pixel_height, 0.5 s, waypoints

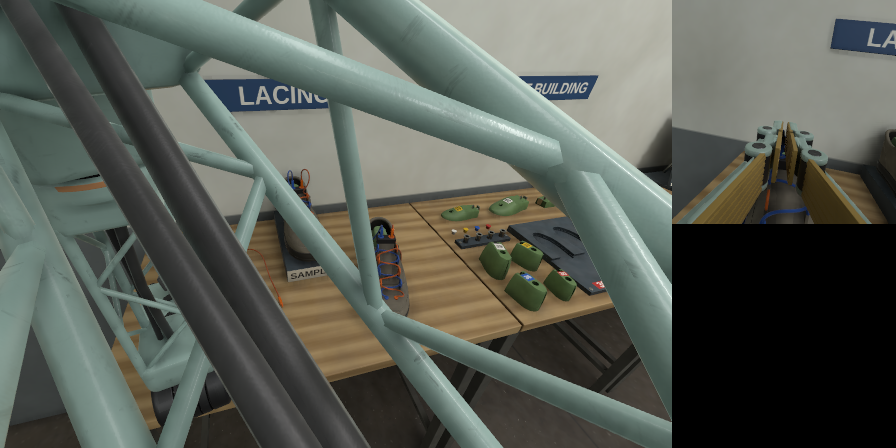R -320 413 527, -42 -1 91, 91 0 42, 5. Camera 585, 2 56 83, 100 -3 0

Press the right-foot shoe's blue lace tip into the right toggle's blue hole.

R183243158499500499495
